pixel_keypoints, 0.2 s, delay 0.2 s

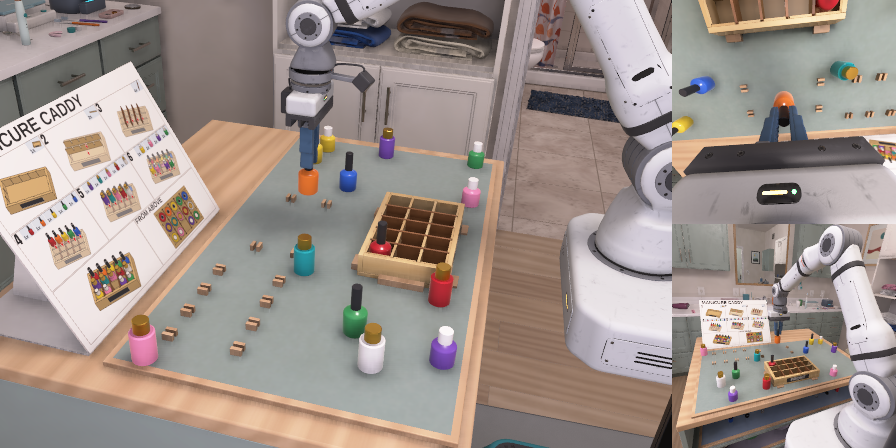R -45 -109 1097, -5 87 50, -26 47 -84, 14. Base. Camera 601, 4 -87 -50

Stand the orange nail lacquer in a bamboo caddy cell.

R532317460529420457526428467 B500500500
